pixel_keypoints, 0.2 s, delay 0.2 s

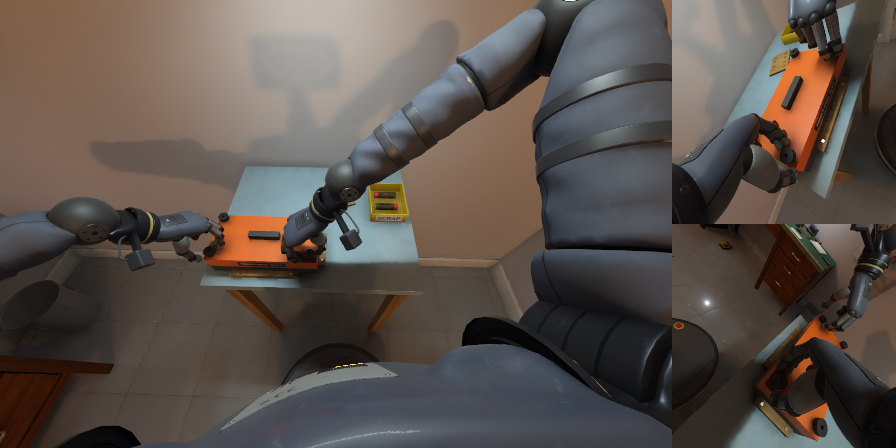R -65 70 533, 8 56 83, -97 23 -6, 34, tips 15 22 125, 24 71 126, 6 71 125, -10 40 66, -22 39 60. L -308 64 537, -5 62 78, -63 59 -51, 35, tips 15 -22 125, 24 -72 125, 7 -72 125, -10 -41 66, -22 -39 59. Base. Head -14 55. Camera 563, 0 -58 -82

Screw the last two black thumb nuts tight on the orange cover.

R463504494481531513464553486t500500500i500500500m500500500r500500499l501500500 L346488505365554490379522512t500501500i500500500m500500500r500500500l500500499 B500500500
